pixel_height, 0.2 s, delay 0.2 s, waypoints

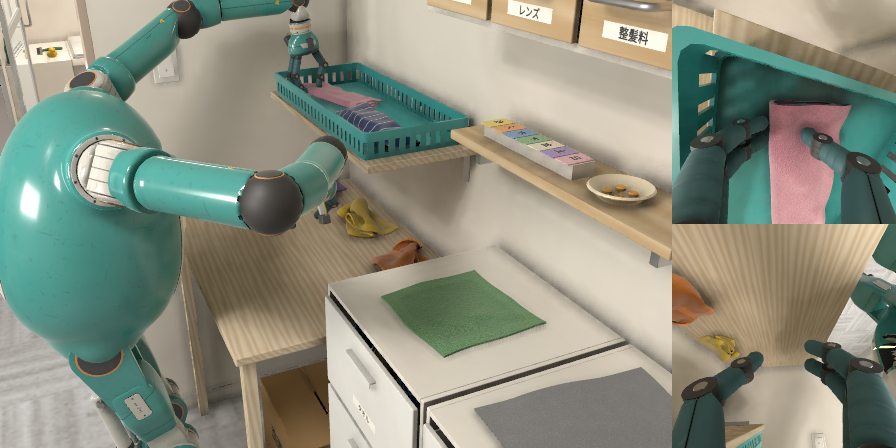R -82 635 1356, -24 79 56, -92 -1 -38, 45, tips 0 -32 146, 12 30 147, -12 30 147. L -83 497 1916, 12 99 4, 81 -12 57, 35, tips 0 27 146, 12 -25 147, -12 -25 147. Base. Camera 868, -1 43 90, 100 3 0

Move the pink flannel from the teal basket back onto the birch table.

R304215233500500500501t500501500i500499500m500499500 L309087362500500500501t500500500i500500500m500500500 B501500500
